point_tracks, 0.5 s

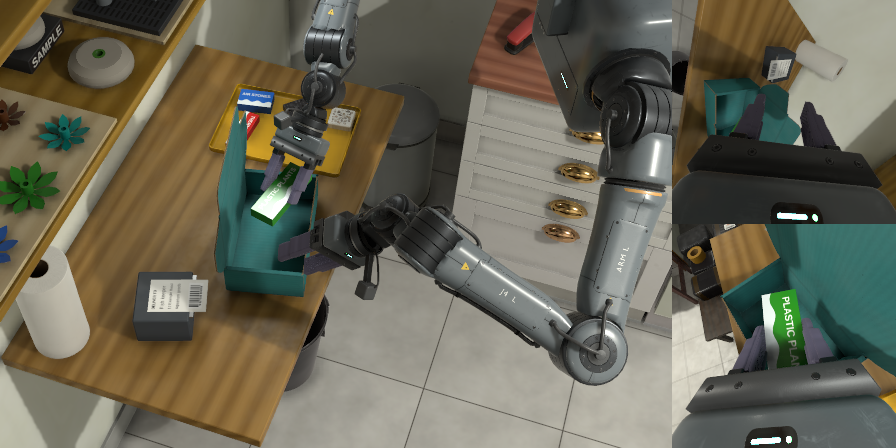R -105 -62 1945, -39 91 16, -85 -42 31, 49. L -61 56 1659, -76 28 59, -65 -38 -66, 51. Base. Camera 1620, 1 -61 -79
0: (304.2, 132.0, 1.926)
1: (295.0, 197.9, 1.935)
2: (264.4, 182.7, 1.956)
10: (354.7, 237.5, 1.588)
11: (282.5, 249.4, 1.636)
12: (312.0, 265.1, 1.682)
base: (0.000, 0.000, 0.000)

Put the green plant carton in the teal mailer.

0: (284.7, 151.3, 1.905)
1: (293.7, 217.8, 1.913)
2: (258.6, 212.5, 1.920)
